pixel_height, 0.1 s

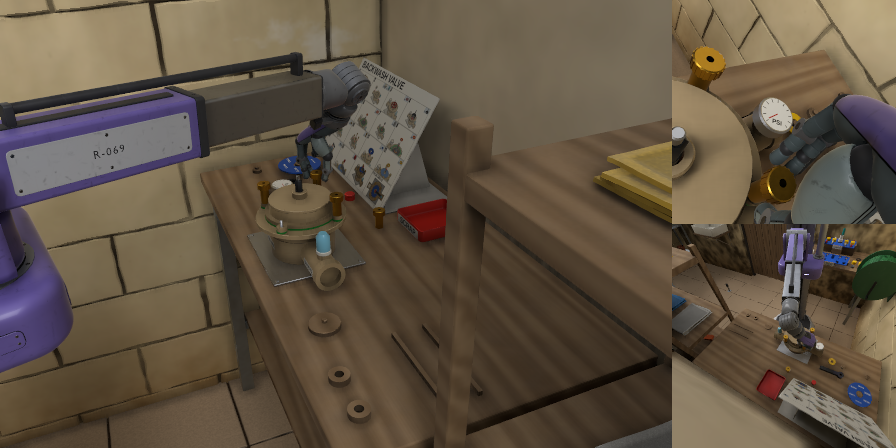R -66 548 1206, 8 100 -6, -74 10 67, 33, tips 15 23 122, 24 71 123, 6 72 123, -9 31 78, -18 32 70. Base. Camera 694, -2 49 87, 100 4 0

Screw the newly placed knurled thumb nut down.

R315173146500439501500t500500500i500500500m500501500r500500499l500500500 B500500500
